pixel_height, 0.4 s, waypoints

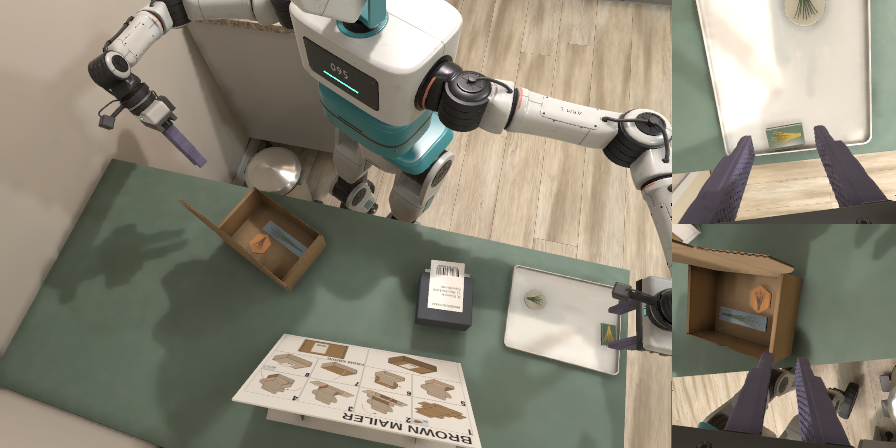R -431 821 537, 39 86 -32, -67 50 55, 24. L 484 939 138, 0 100 0, 25 0 97, 63. Base. Camera 1023, -10 91 39, 99 11 0

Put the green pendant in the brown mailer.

R197159202 L608333018500497500500 B500500500
